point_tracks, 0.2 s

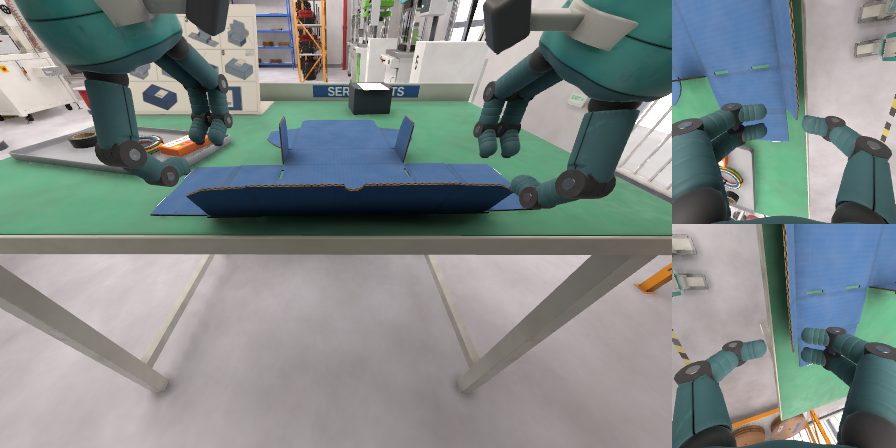R 168 -52 225, 0 54 84, 0 -84 54, 34, tips 0 -26 129, 12 25 131, -12 25 131. L -144 -70 236, 3 60 80, -17 79 -59, 34, tips 0 27 130, 12 -25 130, -12 -25 131. Base. Head 0 40. Camera 195, 0 -77 -64
0: (639.9, 11.0, 0.124)
1: (514.6, 191.6, 0.211)
2: (492.7, 152.9, 0.240)
3: (0.000, -0.026, 0.129)
4: (0.012, 0.025, 0.131)
5: (-0.012, 0.025, 0.131)
10: (97.8, -5.4, 0.140)
11: (182.7, 173.2, 0.220)
12: (210.2, 141.0, 0.252)
13: (0.000, 0.027, 0.130)
14: (0.012, -0.025, 0.130)
15: (-0.012, -0.025, 0.131)
base: (0.000, 0.000, 0.000)
head: (0.002, 0.697)

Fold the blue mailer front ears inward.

0: (659.2, 15.5, 0.124)
1: (527.1, 195.6, 0.209)
2: (503.1, 156.6, 0.239)
10: (61.2, 8.6, 0.126)
11: (172.4, 190.7, 0.210)
12: (194.4, 152.6, 0.241)
13: (0.000, 0.026, 0.129)
head: (0.004, 0.697)
